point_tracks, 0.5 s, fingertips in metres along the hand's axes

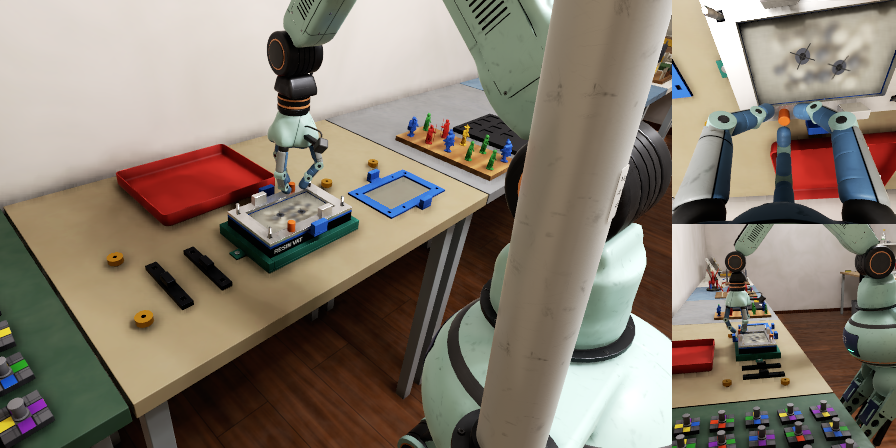R -89 -84 909, -7 83 55, -99 1 -15, 26, tips 0 -21 147, 18 11 147, -18 10 147. Base. Camera 509, 8 -83 -55
0: (292.3, 124.7, 0.843)
1: (302.5, 181.5, 0.912)
2: (279.4, 181.5, 0.905)
3 thumb: (0.000, -0.021, 0.147)
4 index: (0.018, 0.011, 0.147)
5 middle: (-0.018, 0.010, 0.147)
base: (0.000, 0.000, 0.000)

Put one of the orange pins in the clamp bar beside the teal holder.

0: (292.3, 125.6, 0.843)
1: (299.4, 182.2, 0.912)
2: (282.5, 182.2, 0.907)
3 thumb: (0.000, -0.015, 0.147)
4 index: (0.013, 0.007, 0.147)
5 middle: (-0.013, 0.007, 0.147)
